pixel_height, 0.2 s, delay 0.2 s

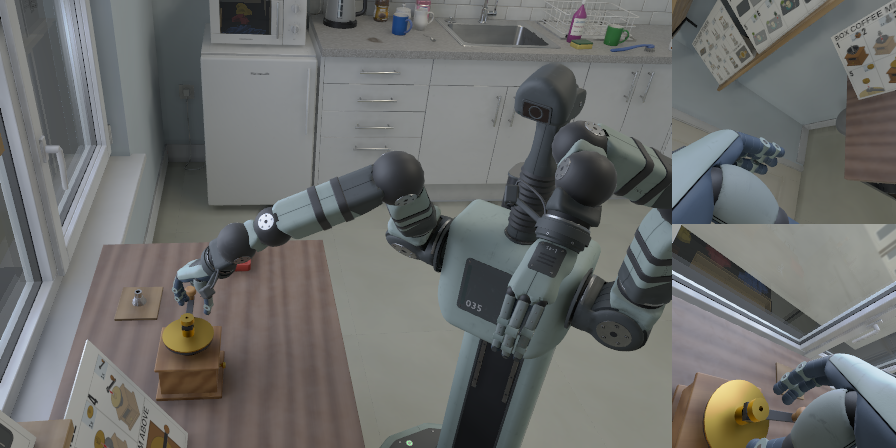R -220 790 914, 0 100 1, -87 0 49, 44, tips 12 11 105, 19 67 106, 5 67 105, -8 34 55. L 264 518 592, 0 100 0, 57 0 82, 81, tips 13 10 103, 18 -89 104, 3 -89 105, -11 -90 102. Base. Camera 1023, 4 54 84, 100 -7 0

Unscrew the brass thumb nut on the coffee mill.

R185296228500523500486t501507499i500495500m500495499r500500500 L514324505 B500500500
